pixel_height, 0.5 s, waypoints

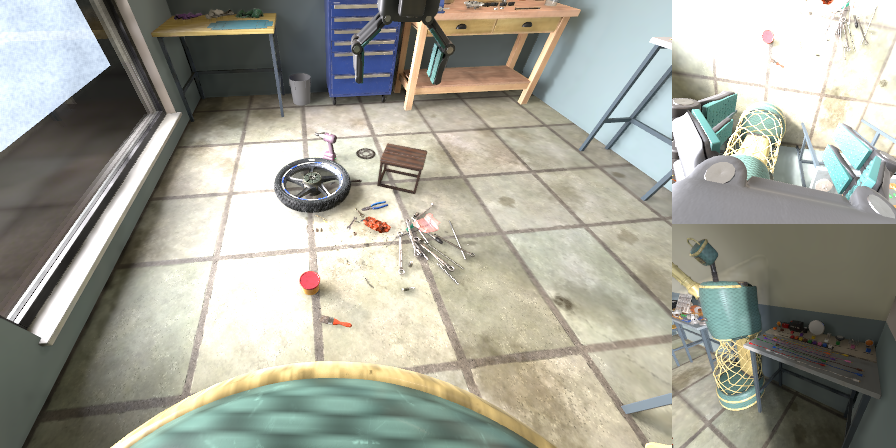R 101 178 499, 0 100 0, 100 0 -3, 112. Base. Camera 567, 0 73 68, 100 0 0

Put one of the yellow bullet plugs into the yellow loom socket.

R393077388500500500500 B601509604
